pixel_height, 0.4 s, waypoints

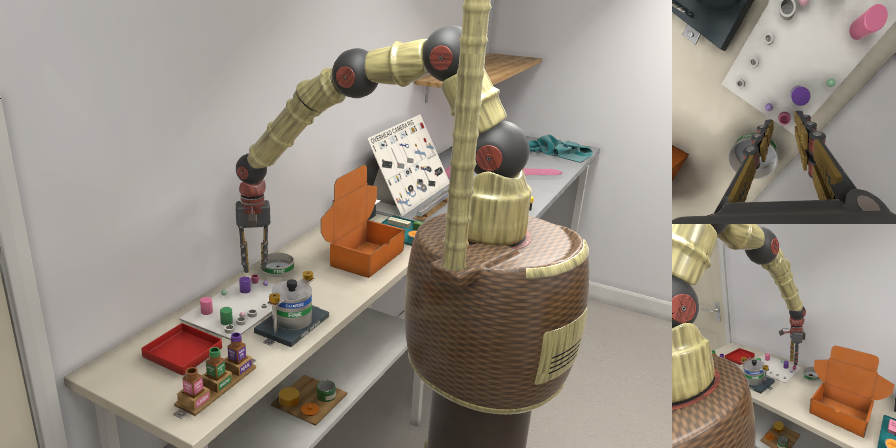R -217 842 1652, 0 100 1, -99 0 -14, 35. Base. Camera 913, 1 40 92, 100 -1 0

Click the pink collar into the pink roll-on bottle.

R254271038499500500500 B500500500
